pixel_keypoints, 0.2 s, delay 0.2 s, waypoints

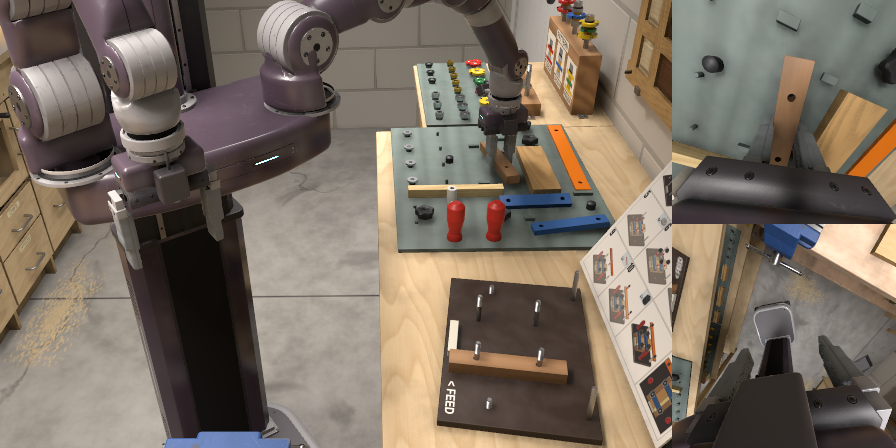R -196 21 848, 4 84 54, -85 32 -43, 94. L 365 -146 1550, 5 84 54, 99 -13 11, 29. Base. Camera 1630, -4 -84 -54

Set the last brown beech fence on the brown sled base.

R322393500382502500294548500 L668310460671385463655390461 B500500499
